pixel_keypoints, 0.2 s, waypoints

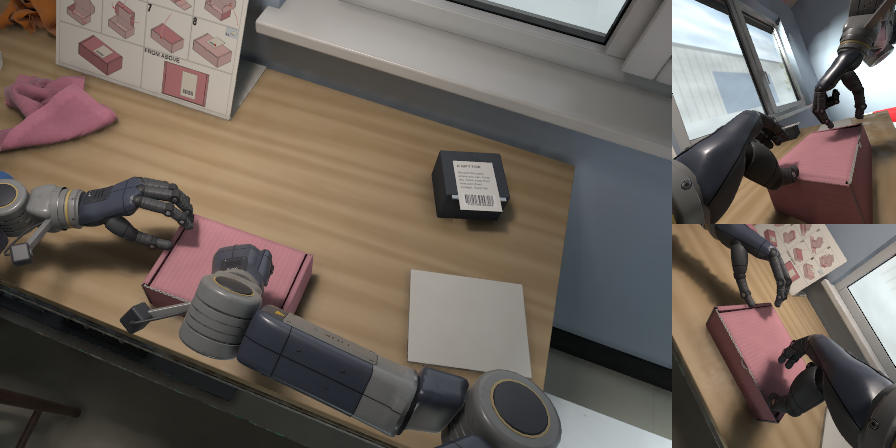R -137 105 766, 4 51 86, -14 -85 51, 48, tips 15 14 124, 24 78 126, 7 77 126, -10 40 66, -21 39 59. L -253 13 823, 73 47 50, -67 61 41, 43, tips 15 -19 124, 21 -77 126, 4 -77 125, -12 -78 121, -27 -80 109. Base. Camera 807, 8 -57 -82

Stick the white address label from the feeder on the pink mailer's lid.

R438543500451614517448555503t500503500i500497500m500497500r500500500l500500500 L268457504327535507353491501t497514500i499501500m500501500l500500500 B500500500
